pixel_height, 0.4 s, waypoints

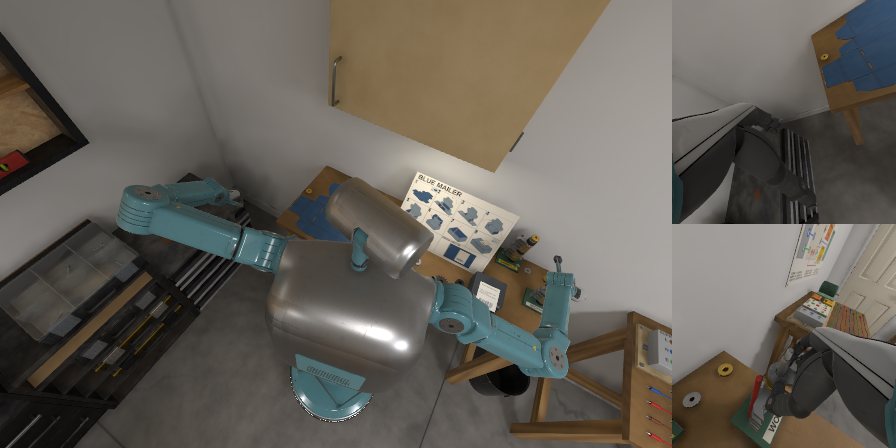R 869 1017 422, 16 91 37, 92 1 -40, 16, tips 17 25 107, 18 67 108, 7 45 62. L -351 957 700, -1 98 -17, -4 -17 -98, 96, tips 15 12 123, 21 -106 124, 4 -106 125. Base. Camera 1149, 3 82 57, 100 -4 0

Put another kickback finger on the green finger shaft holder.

R556292117500500500485t501514494i502486493m500499501 L236212192
